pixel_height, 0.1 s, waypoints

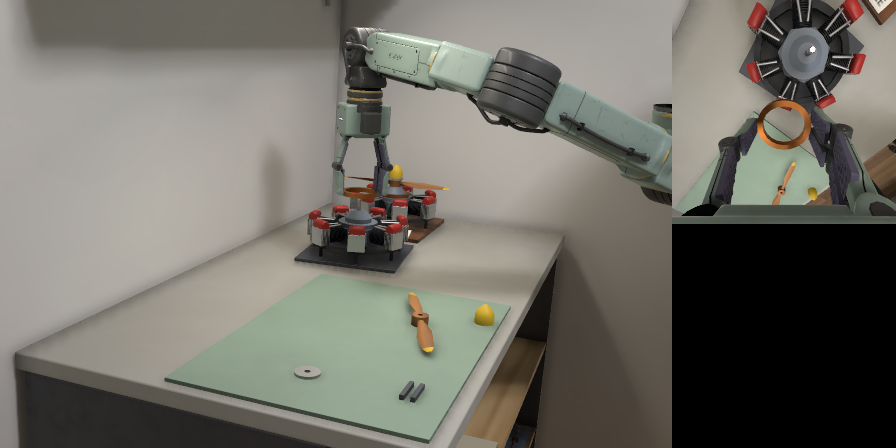R 58 282 1454, 1 100 0, 95 -1 32, 65. Base. Camera 442, 1 24 97, 100 -5 0

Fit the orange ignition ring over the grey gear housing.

R360178158501501501489 B500500500
